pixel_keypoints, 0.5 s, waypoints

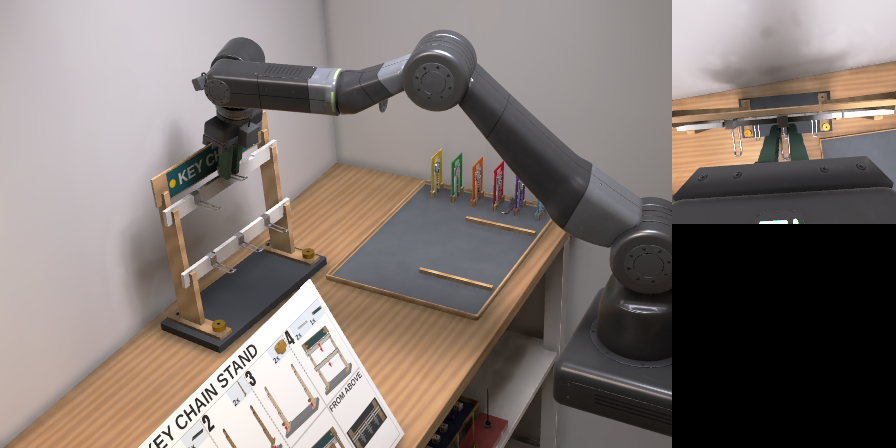R -197 -101 1814, -14 76 63, 57 -46 68, 13. Base. Camera 1107, -8 -86 -51

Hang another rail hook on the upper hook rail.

R399351505391434508398427503 B500500500
